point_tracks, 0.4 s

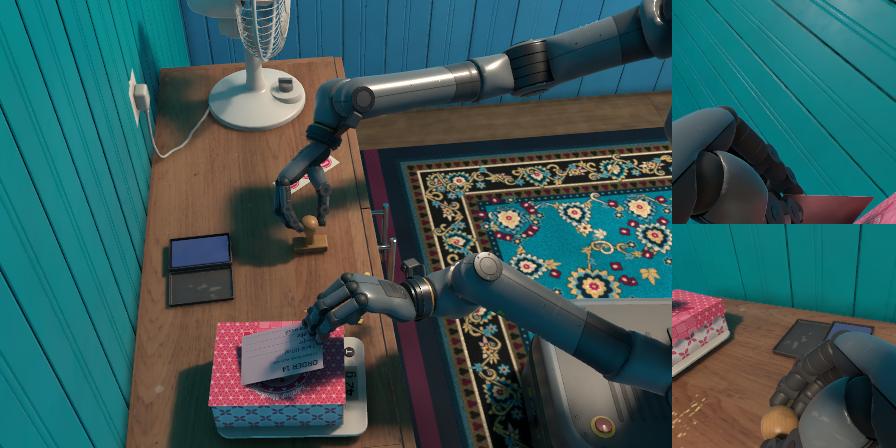R -46 -5 1303, 22 97 11, -95 24 -19, 23, tips 17 27 123, 25 67 125, 6 67 124, -14 61 121. L -29 143 1067, -82 57 9, 45 54 71, 0, tips 17 -39 123, 24 -52 125, 6 -51 124, -13 -49 121. Camera 1616, -1 -68 -73
0: (292.6, 152.4, 1.290)
1: (320.3, 217.0, 1.307)
2: (296.5, 223.0, 1.299)
3: (0.017, 0.027, 0.123)
4: (0.025, 0.067, 0.125)
5: (0.006, 0.067, 0.124)
6: (-0.014, 0.061, 0.121)
10: (384.2, 275.5, 1.057)
11: (318.3, 326.3, 1.074)
12: (311.6, 320.0, 1.060)
13: (0.017, -0.039, 0.123)
14: (0.024, -0.052, 0.125)
15: (0.006, -0.051, 0.124)
16: (-0.013, -0.049, 0.121)

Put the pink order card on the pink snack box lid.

0: (292.6, 152.7, 1.290)
1: (316.3, 218.2, 1.306)
2: (300.6, 222.2, 1.301)
3: (0.017, 0.039, 0.121)
4: (0.025, 0.060, 0.123)
5: (0.006, 0.063, 0.123)
10: (378.8, 284.9, 1.073)
11: (320.4, 339.5, 1.099)
12: (312.6, 334.6, 1.085)
13: (0.019, -0.048, 0.120)
14: (0.023, -0.046, 0.123)
15: (0.006, -0.049, 0.123)
16: (-0.013, -0.048, 0.121)
